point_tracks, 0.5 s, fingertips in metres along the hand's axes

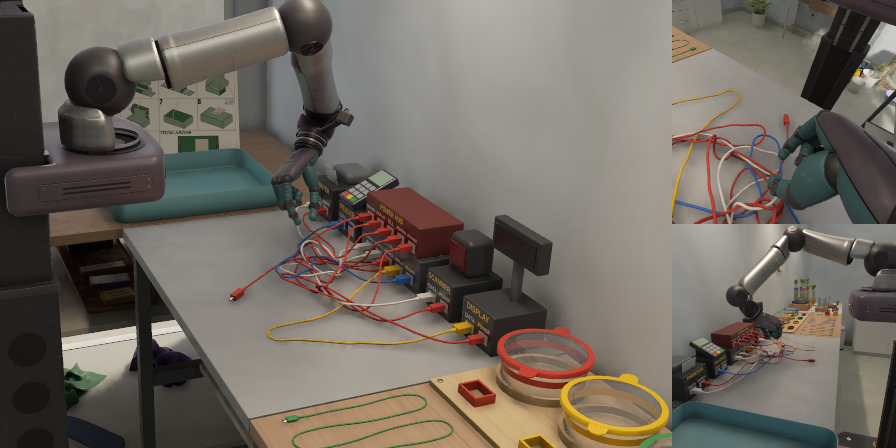R -61 -15 1913, 22 97 3, -78 20 -59, 11, tips 15 28 124, 15 65 126, 6 44 74, -10 40 66, -21 39 60. Base. Camera 799, 4 -93 -36
0: (290.1, 155.5, 1.909)
1: (309.9, 213.8, 1.922)
2: (297.2, 216.8, 1.904)
3 thumb: (0.015, 0.028, 0.124)
4 index: (0.015, 0.065, 0.126)
5 middle: (0.006, 0.044, 0.074)
6 ring: (-0.010, 0.040, 0.066)
7 little: (-0.021, 0.039, 0.060)
base: (0.000, 0.000, 0.000)

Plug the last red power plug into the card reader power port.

0: (283.1, 164.4, 1.894)
1: (295.0, 225.6, 1.893)
2: (279.2, 226.5, 1.885)
